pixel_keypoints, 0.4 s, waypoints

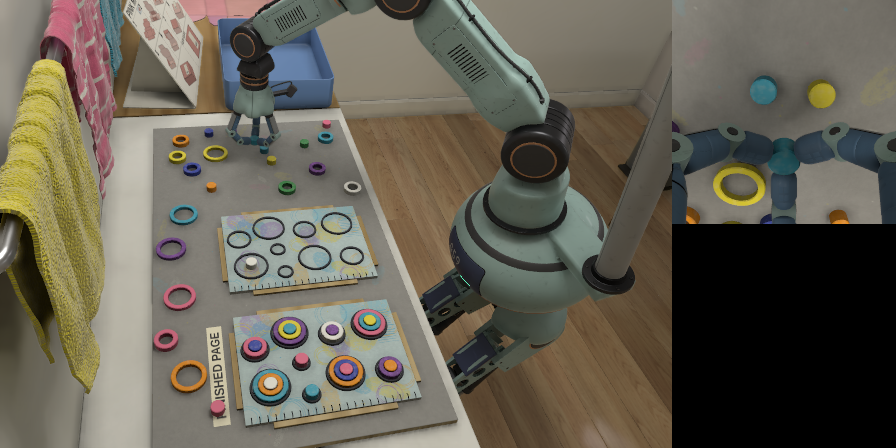R -186 -187 1320, -10 72 68, 0 69 -73, 17, tips 0 -17 132, 15 8 132, -14 8 132. Base. Camera 839, 9 -73 -68

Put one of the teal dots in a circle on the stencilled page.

R427365414429431415424441423t500503498i495498497m505497497 B500500500
